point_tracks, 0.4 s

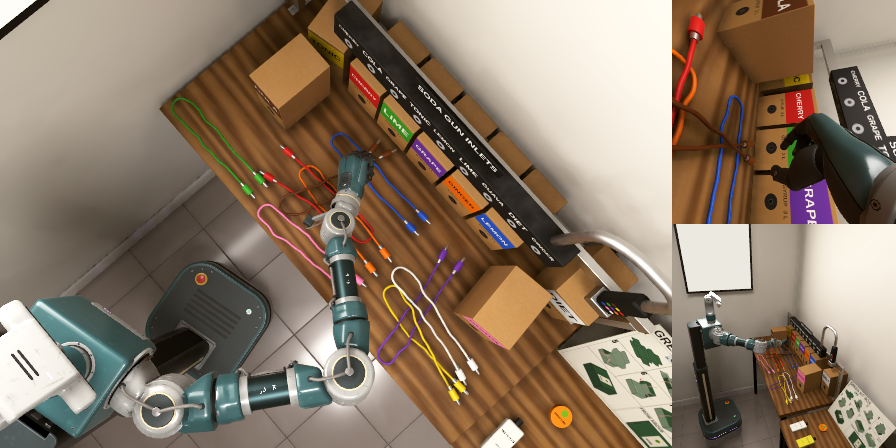R 78 -145 1248, 58 -29 76, -26 -95 -16, 15, tips 15 25 125, 15 68 125, 6 44 74, -10 40 66, -21 39 59. Base. Camera 1338, 1 -9 -100
0: (338.5, 174.9, 1.157)
1: (368.3, 171.3, 1.251)
2: (364.7, 157.5, 1.245)
3: (0.015, 0.025, 0.125)
4: (0.015, 0.068, 0.125)
5: (0.006, 0.044, 0.074)
6: (-0.010, 0.040, 0.066)
7: (-0.021, 0.039, 0.059)
base: (0.000, 0.000, 0.000)

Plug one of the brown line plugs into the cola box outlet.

0: (333.1, 174.4, 1.176)
1: (365.0, 168.6, 1.265)
2: (359.7, 155.7, 1.261)
4: (0.014, 0.068, 0.125)
6: (-0.010, 0.041, 0.066)
7: (-0.021, 0.039, 0.060)
